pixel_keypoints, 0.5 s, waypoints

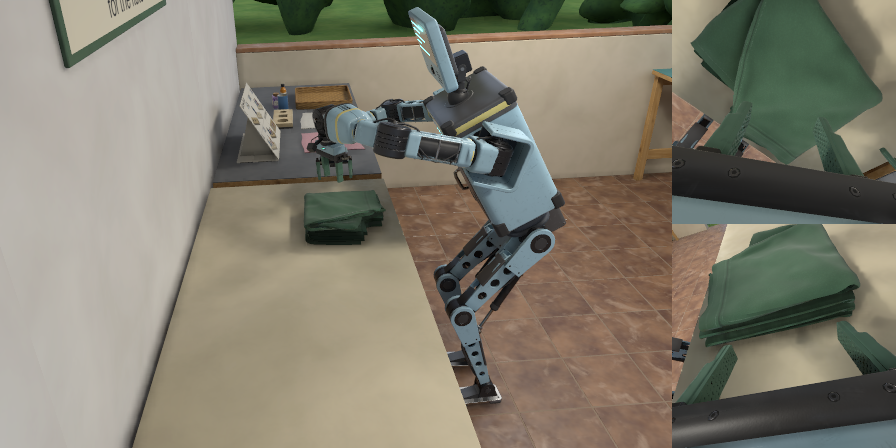R -3 -189 2279, 7 82 -57, -100 6 -4, 110. L -9 -166 2016, 11 88 47, -57 -33 75, 68. Base. Camera 1764, -3 -89 -46

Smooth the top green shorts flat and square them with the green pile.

R496391500 L489396524484441515500447530 B500500500
